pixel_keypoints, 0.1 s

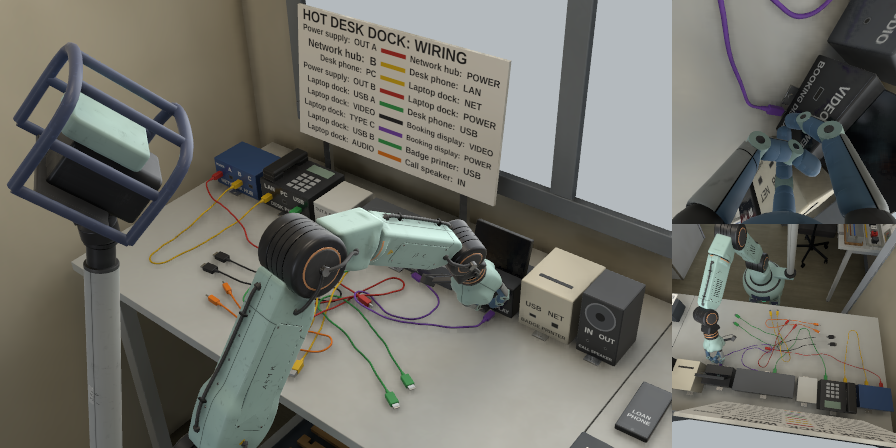R 296 155 1704, 33 45 83, 57 -79 21, 17, tips 0 28 102, 9 5 147, -10 6 147. Base. Camera 1179, -7 -81 -58

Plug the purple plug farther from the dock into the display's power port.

R636572499640629495652603498t500500499i500500500m500500500 B500500500
